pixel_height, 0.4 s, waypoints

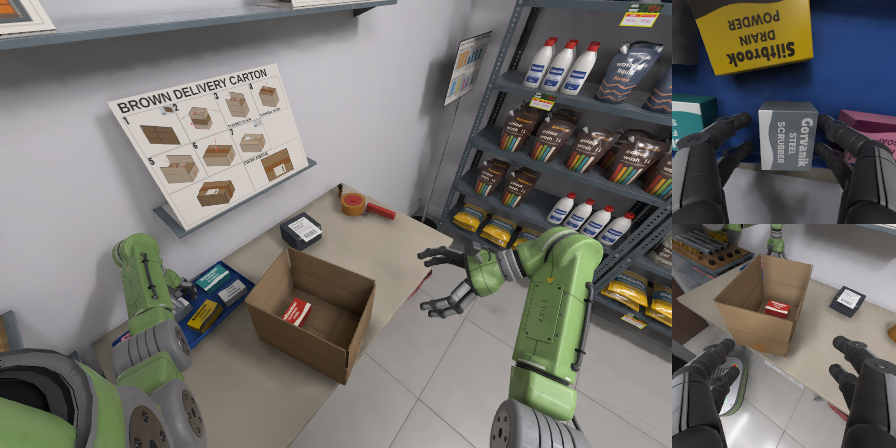R 209 514 358, -77 61 18, 15 -10 98, 110, tips 18 -63 147, 18 63 147, -18 63 147, -18 -63 146. L -492 756 442, -1 100 0, -52 0 -85, 73, tips 18 44 147, 18 -44 147, -18 -44 147, -18 44 147. Base. Camera 783, 0 68 73, 100 0 0

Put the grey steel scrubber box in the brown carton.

R427282270500500500499t500500499i500500500m500500499r500501500 L176304029500500500498t500498500i500502500m500502500r500498500 B500500500
